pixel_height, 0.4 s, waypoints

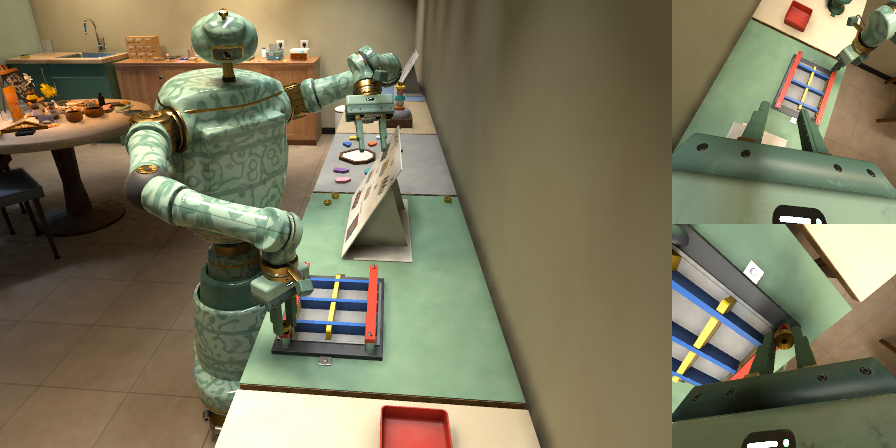R -110 585 724, 0 100 0, -64 0 -76, 25. L 81 320 1038, 6 77 -63, -100 0 -10, 40. Base. Camera 652, -1 45 89, 100 2 0

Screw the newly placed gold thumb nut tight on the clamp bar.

R283322067501598500494 L371145332500500500500 B500500500
